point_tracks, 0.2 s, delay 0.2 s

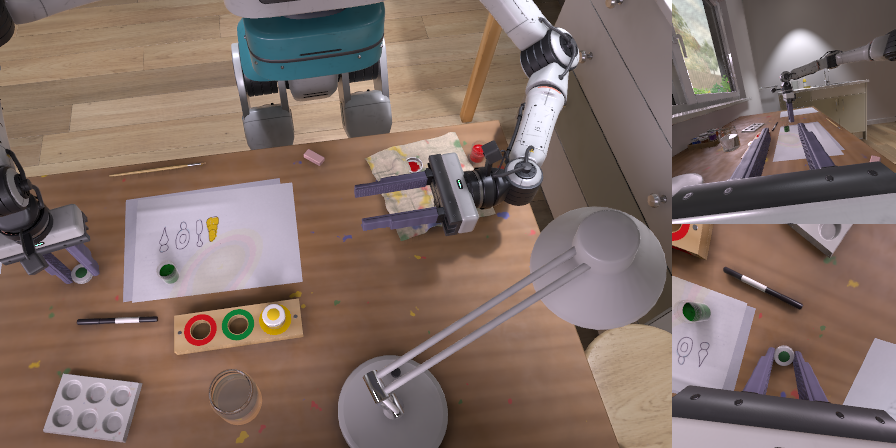R -451 83 944, 1 48 88, -95 29 -15, 35. L 48 -28 863, -98 16 -7, -17 -86 47, 51. Base. Camera 1629, -1 -48 -88
0: (45.8, 239.4, 0.839)
1: (94.8, 265.4, 0.948)
2: (62.8, 275.0, 0.940)
10: (437.1, 194.3, 0.872)
11: (360.3, 187.4, 0.880)
12: (369.2, 224.9, 0.846)
base: (0.000, 0.000, 0.000)

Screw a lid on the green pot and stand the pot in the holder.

0: (44.4, 230.2, 0.816)
1: (91.8, 258.7, 0.925)
2: (65.0, 266.8, 0.918)
10: (437.3, 194.3, 0.872)
11: (360.5, 187.4, 0.880)
12: (369.3, 225.0, 0.846)
